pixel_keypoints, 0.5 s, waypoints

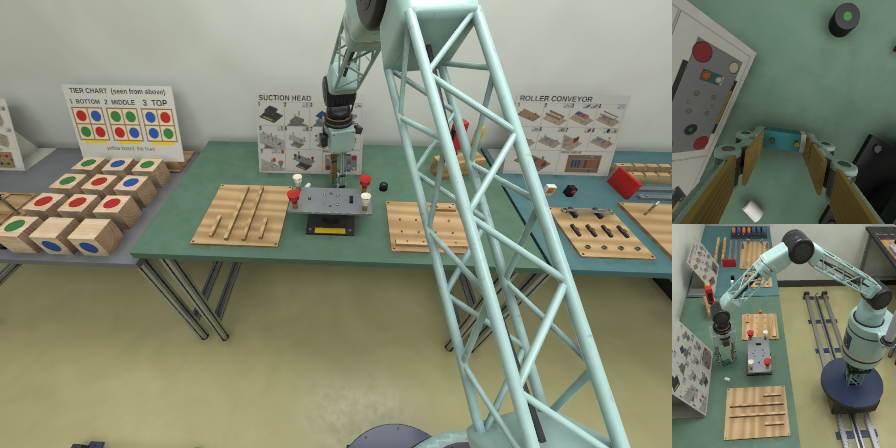R 7 -159 1061, 0 69 72, 27 69 -67, 56. Camera 673, 0 -69 -72

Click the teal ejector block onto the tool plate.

R501392494498426490504441498
